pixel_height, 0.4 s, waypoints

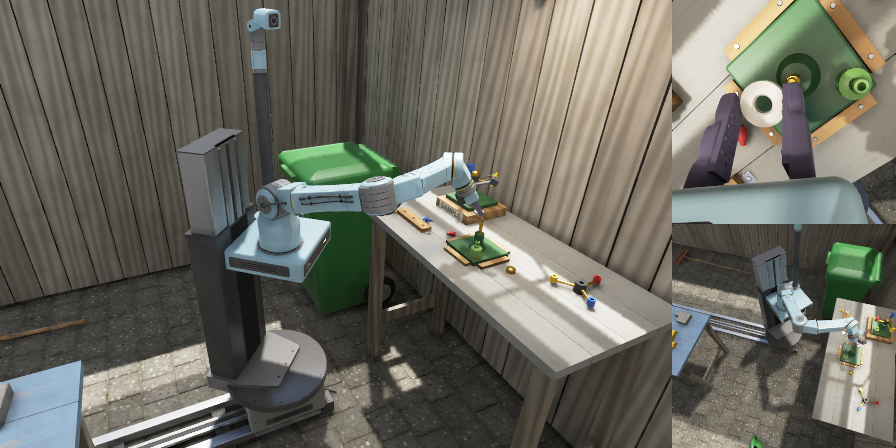R 484 677 1335, 56 82 -6, -10 0 -99, 30. Base. Camera 832, 0 48 88, 100 0 0

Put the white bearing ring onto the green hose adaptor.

R483215151500500500470 B500500500
